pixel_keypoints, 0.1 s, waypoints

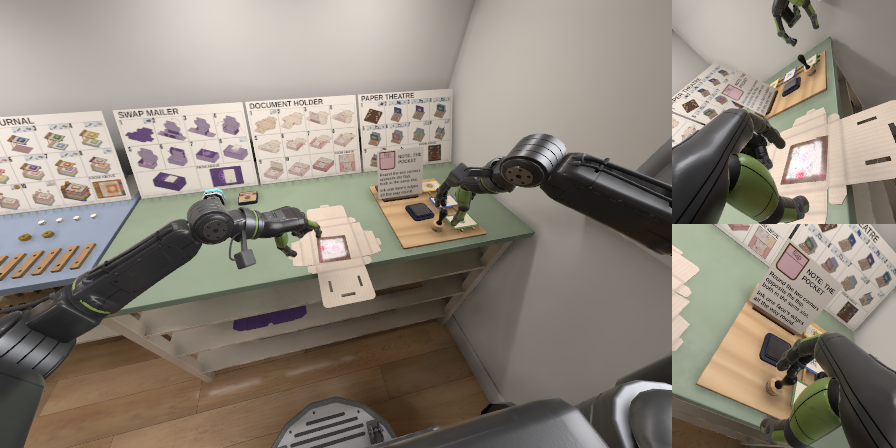R 283 -32 567, 0 71 70, -12 -70 71, 55, tips 15 12 124, 24 82 126, 7 82 125, -10 40 66, -21 39 59. L -76 49 556, 29 55 78, -79 60 -13, 39, tips 15 -9 124, 15 -84 125, 6 -43 74, -10 -40 66, -21 -39 59. Base. Head -12 44. Camera 1316, 0 -72 -70

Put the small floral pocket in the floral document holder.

R630417499616493504604467495t500500500i500500500m499500500r500500500l500500500 L466479561472534542486515556t500493500i500508500m500499499r500500500l499500500 B500500500 E503499
